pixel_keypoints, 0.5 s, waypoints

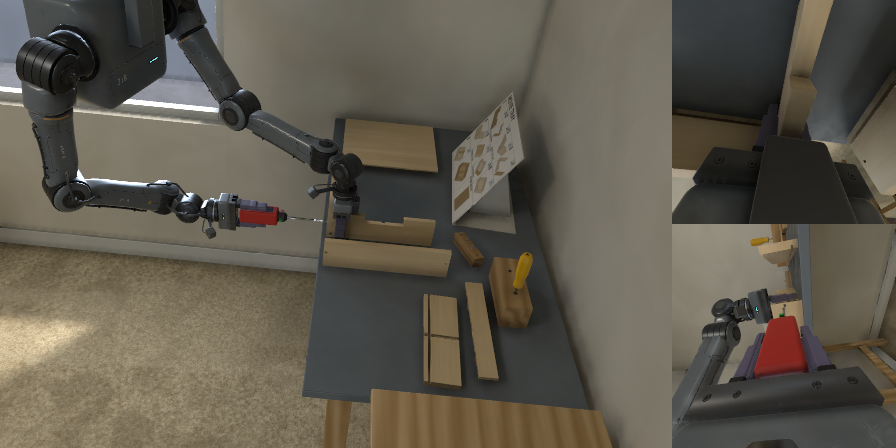R -210 -26 1882, 100 10 1, -8 81 59, 46. L 11 18 1901, -9 80 59, -5 59 -80, 19. Base. Camera 1192, 8 -79 -61

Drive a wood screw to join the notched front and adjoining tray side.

R388479500430473501430497498 L507457499503511504503505495 B500500500
